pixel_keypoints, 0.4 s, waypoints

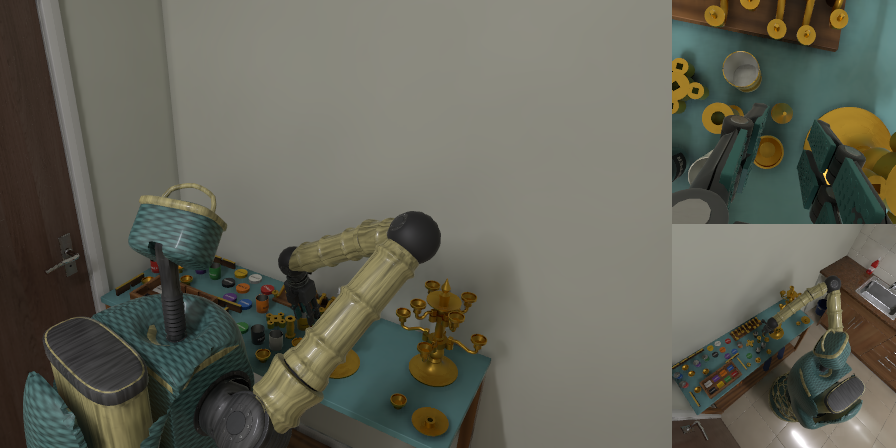R -90 279 1735, 14 75 65, 80 30 -51, 39. Camera 1174, 4 -89 -46

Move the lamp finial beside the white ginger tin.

R465594501463627501478637502
